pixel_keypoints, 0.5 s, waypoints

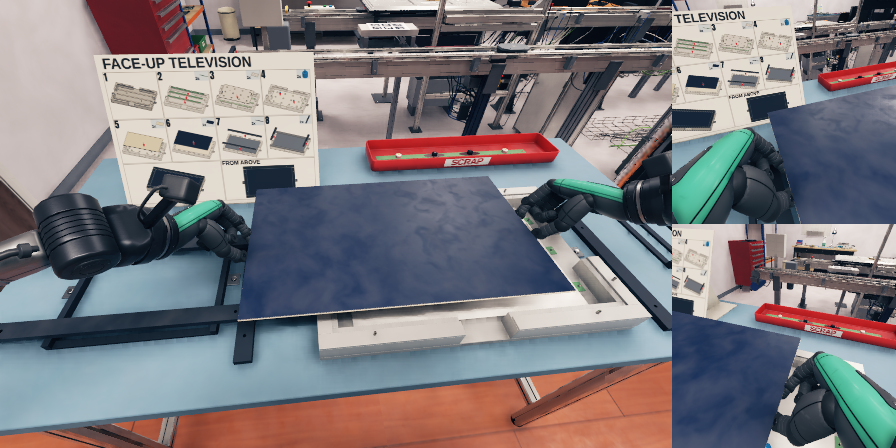R 319 7 508, -55 62 56, -9 -71 69, 8, tips 15 31 124, 15 63 125, 6 44 74, -10 40 66, -21 39 60. L -138 39 474, 53 55 64, 12 70 -70, 7, tips 13 -32 124, 15 -65 125, 7 -44 73, -10 -40 65, -22 -39 59. Base. Head -6 40. Camera 445, 1 -69 -72

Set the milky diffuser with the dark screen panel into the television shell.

R818430537745508535736495527t501502500i500499500m500499498r500500499l500500499 L441464536489537535487521526t503500500i500501500m500500500r500500500l500500500 B500500500 E500499
